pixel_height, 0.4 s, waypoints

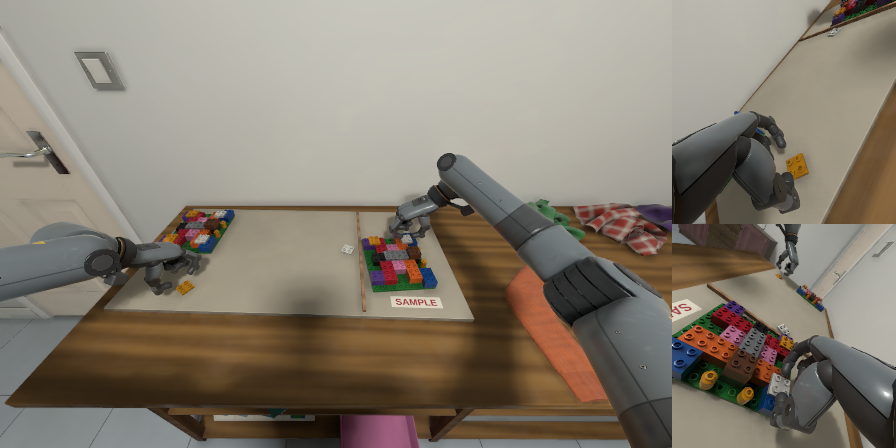R 208 459 533, -4 100 -1, -99 -4 9, 13, tips 18 26 108, 26 66 109, 6 44 75, -13 40 66. L -385 463 376, 0 100 0, -44 0 -90, 21, tips 17 -20 107, 26 -73 109, 6 -44 75, -13 -40 67. Base. Head 3 38. Camera 505, 0 61 79, 100 0 0

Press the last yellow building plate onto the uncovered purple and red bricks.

R405236046500500500499t500500500i500500500m500500500r500500501 L181282028t500500500i500500499m500500500r500500499 B500500500
